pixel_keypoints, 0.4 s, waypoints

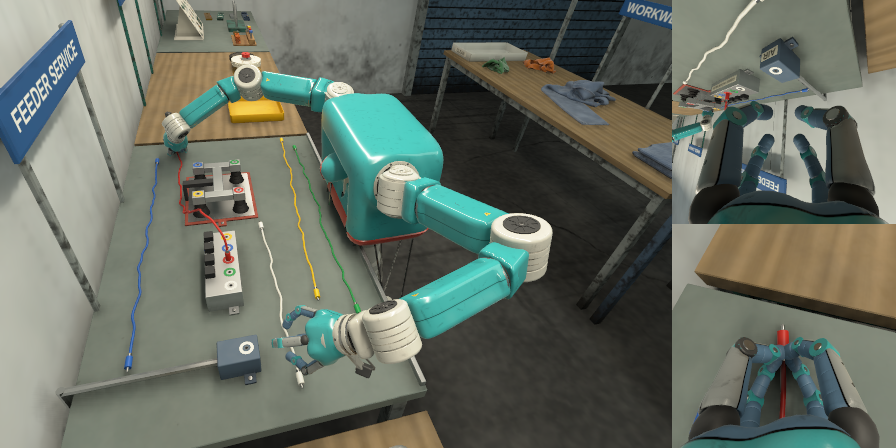R -620 -294 1499, -39 16 91, 83 48 28, 1, tips 0 -4 116, 5 0 116, 0 10 120, -11 0 120. L -80 202 675, -74 25 63, 13 96 -24, 37, tips 0 25 123, 25 0 123, 0 -25 123, -25 0 123. Base. Camera 782, 7 -77 -63

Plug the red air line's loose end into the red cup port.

R340364483338380485341382483t500515488i471500475m500466467r535500467 L504664500454699499451645501t500500500i500500500m500500500r499500500 B500500500
